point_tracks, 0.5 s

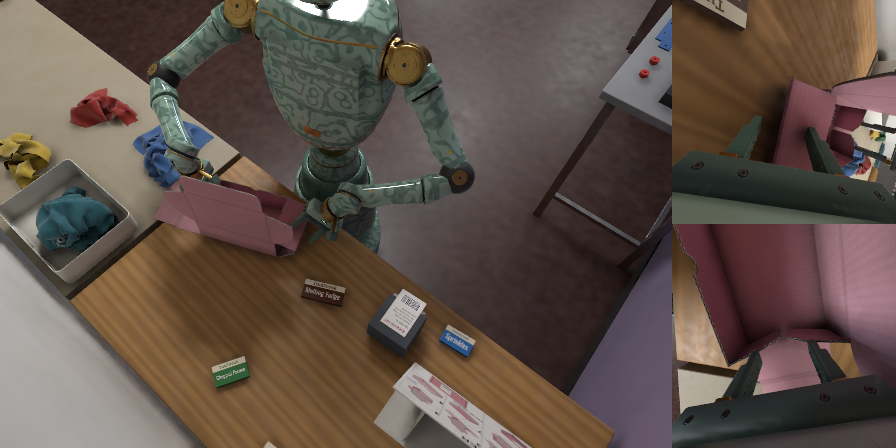R -390 -80 1487, 11 53 84, -30 82 -49, 64. L -99 24 1448, -65 45 62, -75 -52 -41, 60. Base. Camera 1334, 0 -50 -86
0: (192.8, 172.1, 1.387)
1: (212.5, 185.8, 1.508)
2: (200.8, 207.8, 1.467)
10: (327.5, 212.2, 1.374)
11: (290.9, 223.9, 1.432)
12: (312.1, 237.9, 1.464)
base: (0.000, 0.000, 0.000)

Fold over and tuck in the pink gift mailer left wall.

0: (193.7, 174.0, 1.395)
1: (213.1, 187.1, 1.516)
2: (201.4, 209.3, 1.476)
10: (307.6, 203.1, 1.365)
11: (272.9, 216.4, 1.428)
12: (296.3, 230.6, 1.458)
